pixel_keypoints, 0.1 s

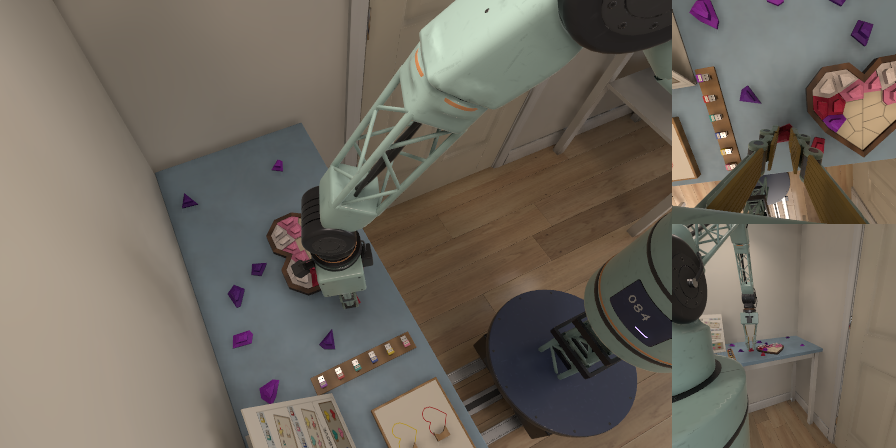R 29 156 979, 12 48 87, -14 -86 49, 21. Base. Camera 986, 1 -50 -87

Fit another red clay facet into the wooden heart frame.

R502560495509605495509583492 B500500500
